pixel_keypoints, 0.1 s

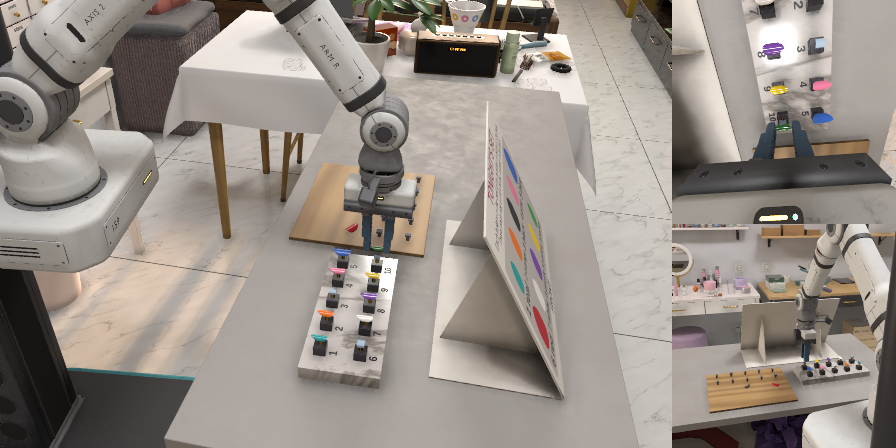R 70 33 1035, -1 82 57, -98 -13 16, 23. Base. Camera 699, 1 -82 -57

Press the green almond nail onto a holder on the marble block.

R544440502549532503531528501 B500500500
